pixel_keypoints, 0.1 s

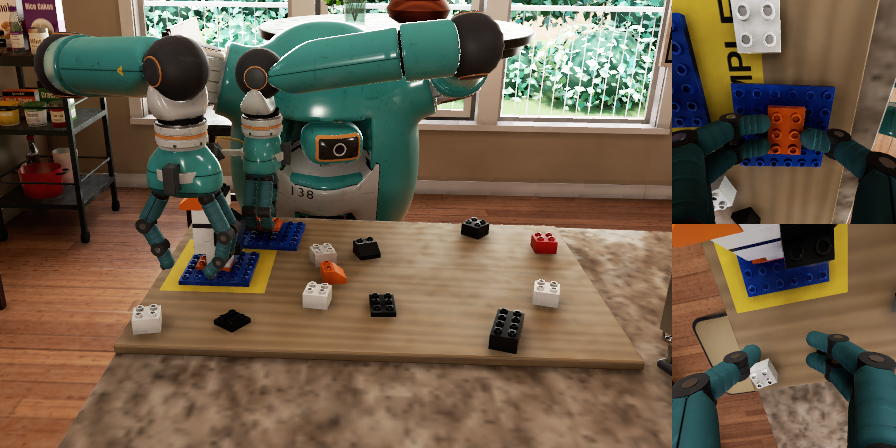R -180 44 849, -2 93 37, 98 8 -16, 43, tips 0 -31 145, 12 29 147, -12 29 147. L -110 1 1070, -1 92 40, 11 -39 91, 25, tips 0 23 130, 12 -20 131, -12 -20 131. Base. Camera 438, 1 -93 -38

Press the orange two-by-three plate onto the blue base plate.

R348413500333548500377555500t500500500i500500500m500500500 L427393500431498493427510505t500495497i500504498m500504498 B500500500
